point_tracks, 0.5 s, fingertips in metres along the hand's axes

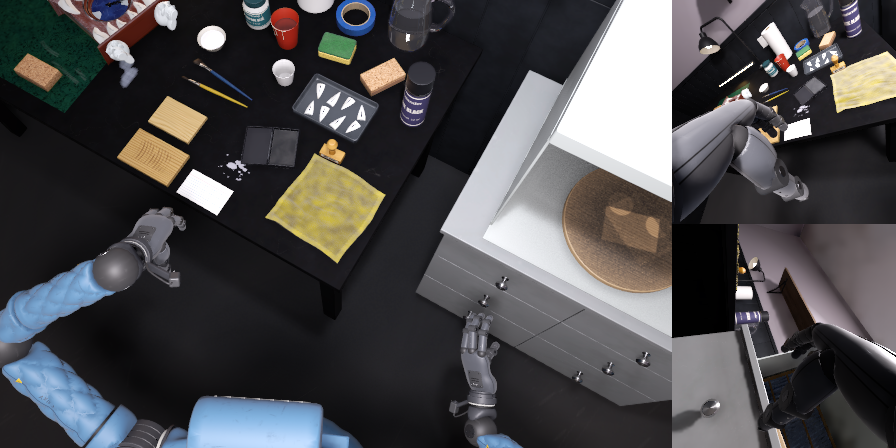R 355 258 1419, 49 -70 52, -52 -71 -46, 92, tips 17 -8 123, 28 99 125, 6 102 125, -17 101 121. L -332 46 1205, 1 34 94, -12 93 -34, 80, tips 17 2 124, 28 -94 125, 6 -96 125, -17 -95 121. Camera 1598, -1 -34 -94
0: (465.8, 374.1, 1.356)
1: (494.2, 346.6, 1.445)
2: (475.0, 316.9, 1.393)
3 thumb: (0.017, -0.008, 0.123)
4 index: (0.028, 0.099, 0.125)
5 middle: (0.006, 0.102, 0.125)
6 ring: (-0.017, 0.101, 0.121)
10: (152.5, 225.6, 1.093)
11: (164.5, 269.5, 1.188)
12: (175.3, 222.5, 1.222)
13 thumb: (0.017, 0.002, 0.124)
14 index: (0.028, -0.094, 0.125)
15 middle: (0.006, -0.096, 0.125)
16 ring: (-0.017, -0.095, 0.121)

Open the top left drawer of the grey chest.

0: (474.7, 347.0, 1.444)
1: (499.3, 320.1, 1.528)
2: (484.8, 296.7, 1.486)
3 thumb: (0.017, 0.005, 0.124)
4 index: (0.028, 0.090, 0.125)
5 middle: (0.006, 0.092, 0.125)
6 ring: (-0.017, 0.092, 0.121)
10: (152.7, 225.4, 1.093)
11: (166.0, 263.9, 1.193)
12: (174.4, 227.5, 1.219)
13 thumb: (0.017, -0.009, 0.124)
14 index: (0.027, -0.082, 0.125)
15 middle: (0.006, -0.083, 0.125)
16 ring: (-0.016, -0.083, 0.121)
